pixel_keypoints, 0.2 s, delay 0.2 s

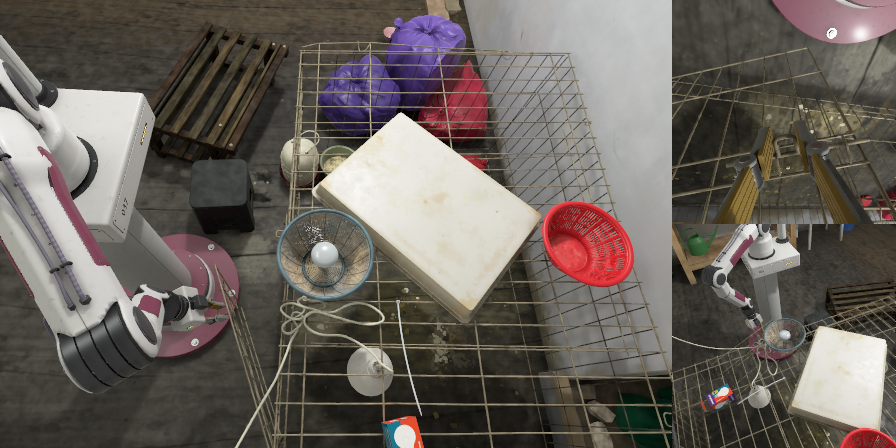R -338 255 1094, 29 27 92, -38 -85 37, 25. Camera 1510, 8 -43 -90

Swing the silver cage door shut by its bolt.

R393602526416622521415604519
